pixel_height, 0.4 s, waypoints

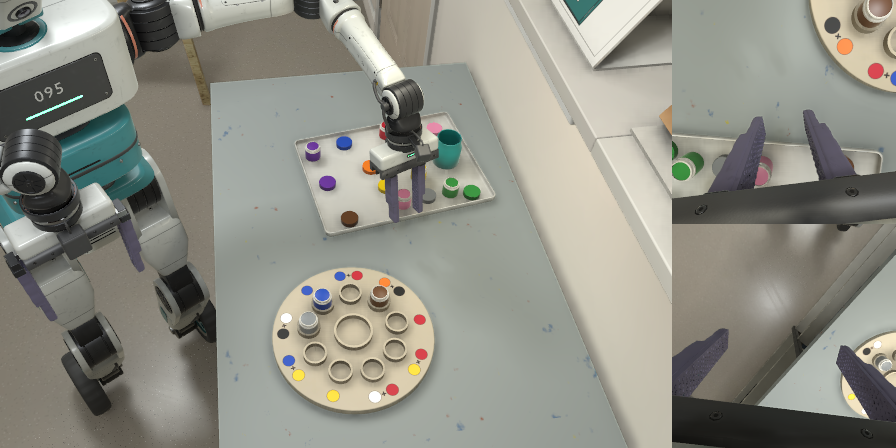R -352 810 539, 0 100 0, 79 0 62, 128. L 150 1028 872, 10 98 -18, -88 0 -48, 46. Camera 1123, 0 78 63, 100 -1 0

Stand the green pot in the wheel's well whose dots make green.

R093284313500500500500 L451172083487472491500
